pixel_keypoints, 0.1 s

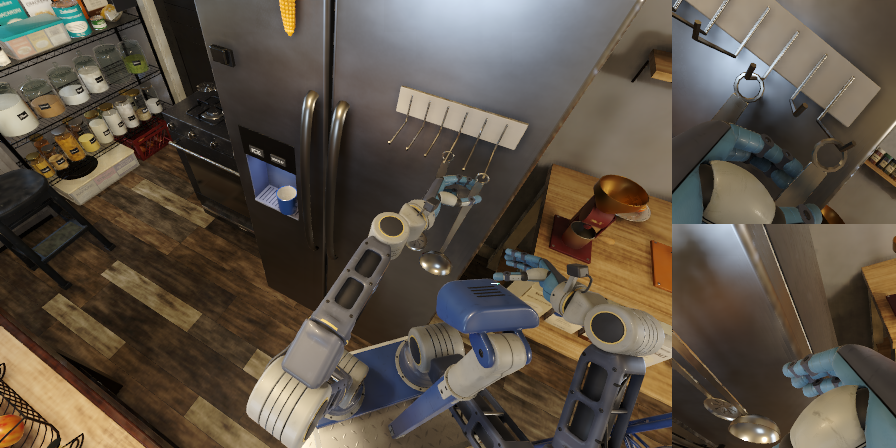R 352 85 679, -78 -13 61, 61 -38 70, 81, tips 13 -10 103, 18 89 104, 3 90 105, -11 90 102. L 285 -67 680, 100 1 3, 1 81 -59, 23, tips 13 -21 105, 20 -56 106, 6 -58 105, -9 -34 55. Camera 1900, 4 -63 -78

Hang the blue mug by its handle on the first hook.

R737579500 L570449492629464494623439502t500500500i500500500m500499500r500500501
